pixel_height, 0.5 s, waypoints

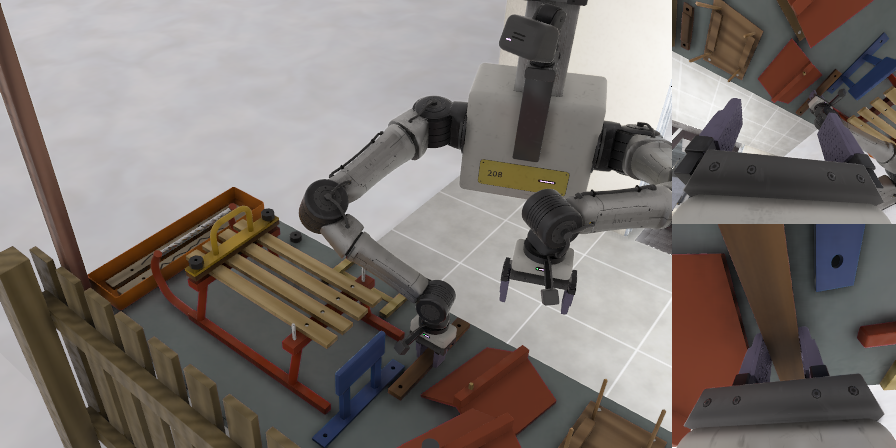R 200 1260 1106, 0 100 -1, -76 1 65, 35. L 333 862 888, 0 100 0, -95 0 31, 94. Base. Camera 1298, -1 62 79, 100 2 0

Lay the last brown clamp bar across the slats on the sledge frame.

R423324170500499500489 L534295436 B500500500
